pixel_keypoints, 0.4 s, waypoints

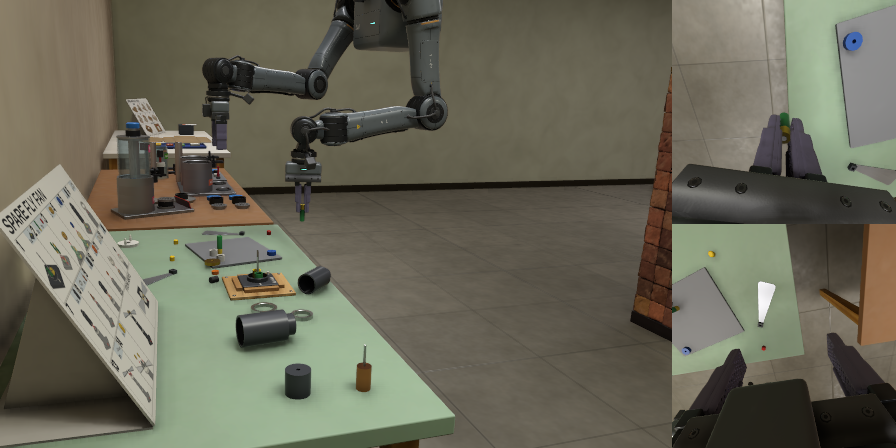R -342 -235 1723, -3 97 23, -31 -23 92, 94. L -91 -45 1596, -4 97 22, -100 -2 -8, 12. Base. Camera 438, 3 -97 -23

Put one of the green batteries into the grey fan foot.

R383317500386382500381376500 L472396508467461509474461507
